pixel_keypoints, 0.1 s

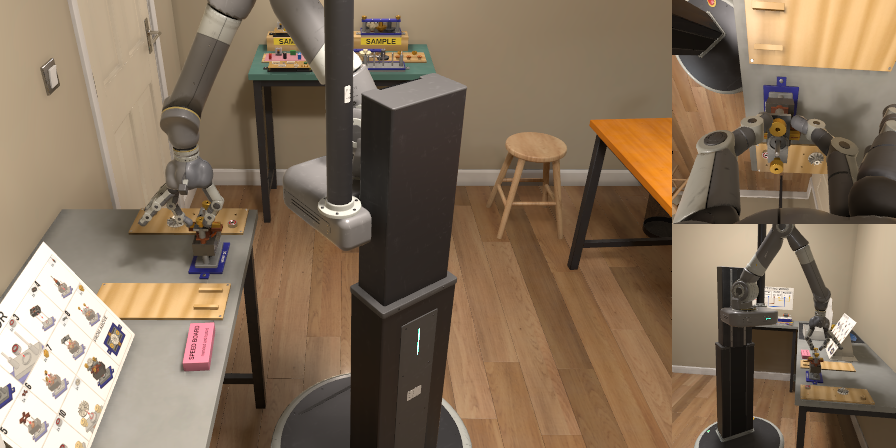R -352 -12 1661, 1 84 54, -100 0 2, 24, tips 0 -28 177, 30 124 157, 0 20 178, -30 125 157. Base. Camera 1863, -1 -84 -54

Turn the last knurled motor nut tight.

R355431496368494496354493496t500508498i500500500m500500500r500500501 B500500500
